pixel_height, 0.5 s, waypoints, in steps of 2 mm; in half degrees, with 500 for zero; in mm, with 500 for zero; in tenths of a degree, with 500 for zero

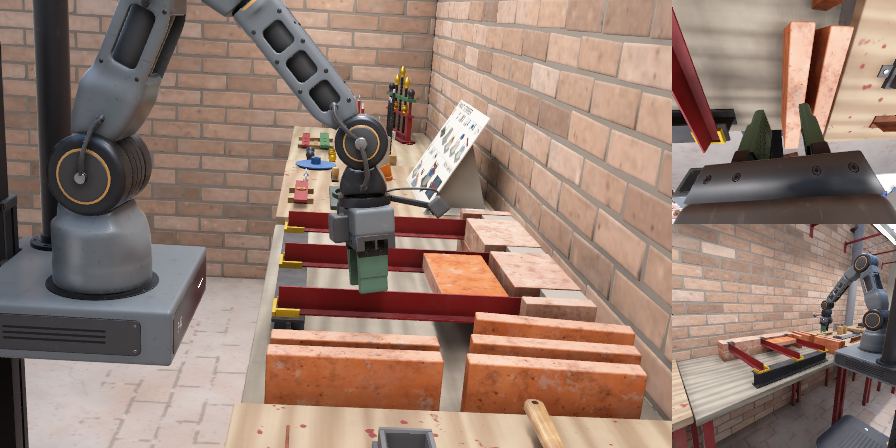R 64 354 1021, 11 99 -8, 23 -11 -97, 37. Base. Camera 1298, 2 26 96, 100 -6 0

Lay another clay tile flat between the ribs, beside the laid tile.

R356314450510523511500 B500500500
